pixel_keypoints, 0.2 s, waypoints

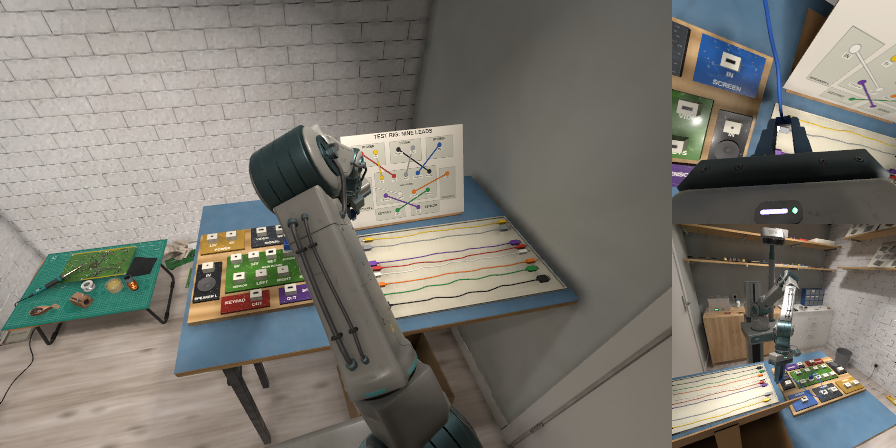R 48 -32 941, 12 50 86, 80 -56 21, 20. Base. Head -16 43. Camera 1549, 0 -73 -68

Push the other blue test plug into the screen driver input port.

R505449499503484507508479502 B500500500
